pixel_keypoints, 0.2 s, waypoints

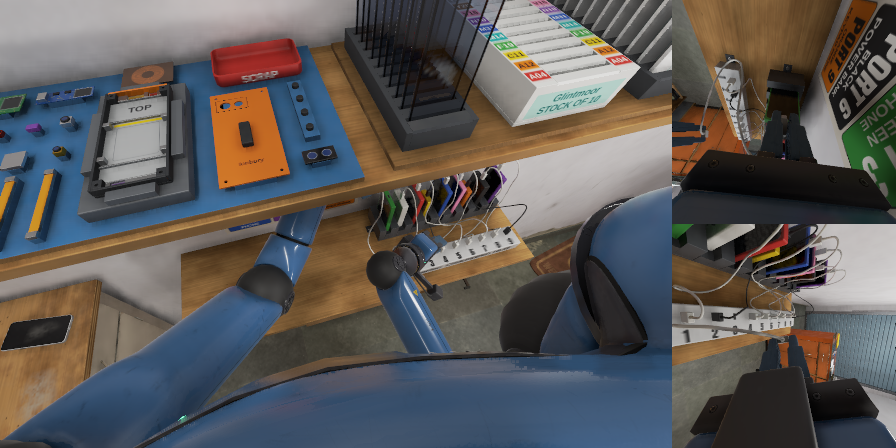R 250 51 729, 69 -17 70, 40 -72 -57, 15. L 74 -87 768, 37 38 85, -25 -84 48, 11. Base. Camera 839, 0 -52 -86

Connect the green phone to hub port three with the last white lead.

R585549488606534484612527494 L530411533546439521548448528 B500500500
